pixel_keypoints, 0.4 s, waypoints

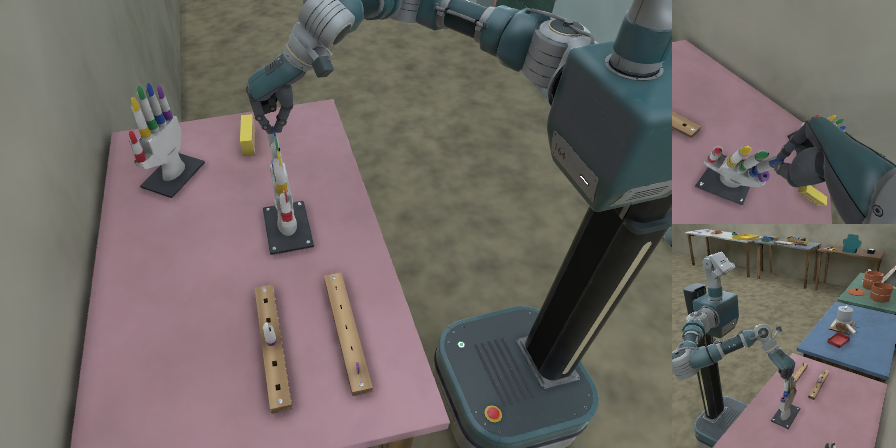R -118 -182 964, -1 67 74, -99 10 -10, 0, tips 15 39 124, 16 53 125, 6 45 62, -10 43 56, -22 42 51. Base. Camera 856, -4 -67 -74

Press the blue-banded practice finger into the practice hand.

R432277510443360509432362509t502512496i502488496m500499500r500499500l501499500 B500500500
